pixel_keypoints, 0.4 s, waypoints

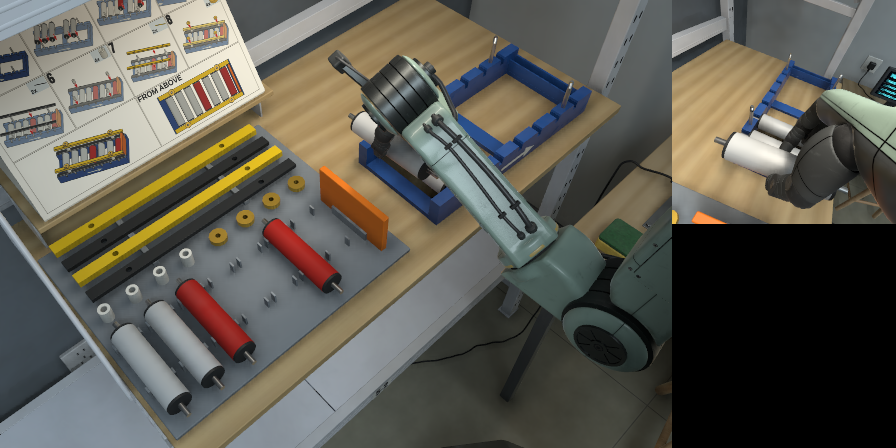R 88 -125 984, -27 41 87, 74 -50 46, 17, tips 20 32 148, 20 82 150, 8 54 76, -14 52 68. Base. Camera 855, -1 -61 -80

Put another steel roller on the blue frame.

R635255540596331539605323532t502518495i503482495m500500500r500500500 B500500500
